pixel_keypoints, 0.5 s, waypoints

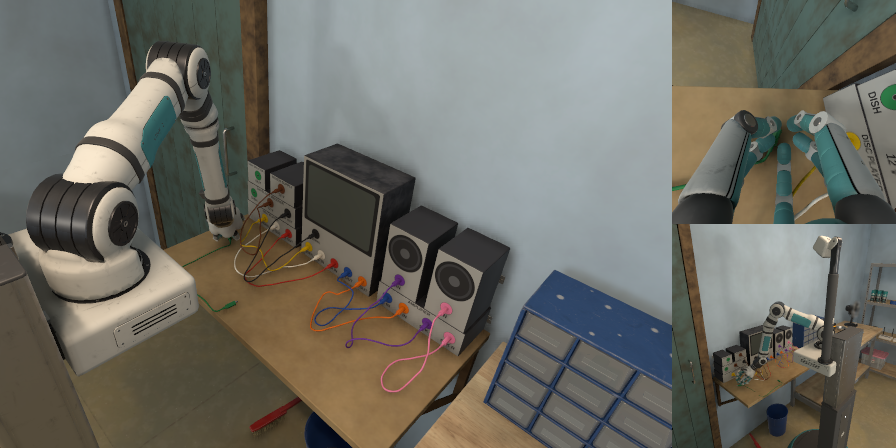R -350 8 1401, -17 18 97, 96 27 12, 24, tips 0 -19 146, 18 -6 147, 12 16 146, -12 17 146, -19 -6 146. Base. Camera 853, 7 -83 -55

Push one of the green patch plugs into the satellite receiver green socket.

R392495506387504505398507505t500503500i497500500m497497500r502497500l504501500 B500500500
